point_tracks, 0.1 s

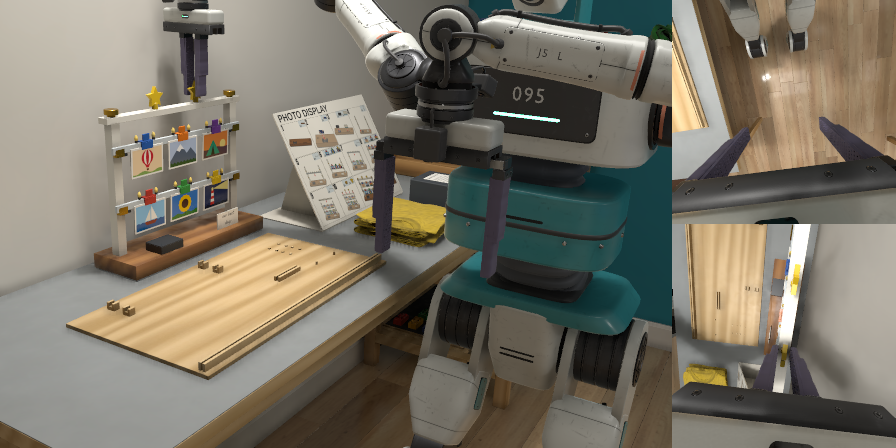R -301 -286 1581, -3 95 31, -85 -19 50, 22. L 118 35 897, -3 95 31, 85 19 -49, 128. Base. Camera 574, 3 -95 -31
0: (192.6, 30.8, 1.543)
1: (201.5, 89.8, 1.570)
2: (186.8, 87.8, 1.591)
10: (440.4, 155.0, 0.859)
11: (491.1, 265.3, 0.861)
12: (379.0, 239.6, 0.933)
base: (0.000, 0.000, 0.000)

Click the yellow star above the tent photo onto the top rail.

0: (192.5, 26.6, 1.540)
1: (201.4, 85.8, 1.568)
2: (186.7, 83.8, 1.588)
